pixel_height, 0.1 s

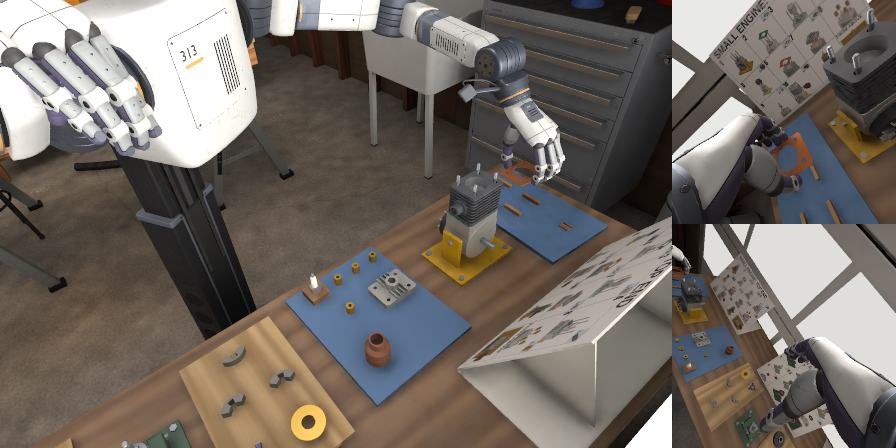R -240 174 363, 0 100 0, 91 0 -41, 96, tips 15 -12 123, 21 106 124, 4 106 125, -13 107 122, -28 104 102. L 325 546 728, 2 100 -2, -53 3 85, 56, tips 16 -11 125, 21 -82 126, 5 -82 126, -13 -89 122, -27 -90 109. Base. Camera 668, -7 67 74, 99 10 0

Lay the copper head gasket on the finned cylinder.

R098120495 L520155168500500500497t500498500i500501500m500501500r500500500l500499500
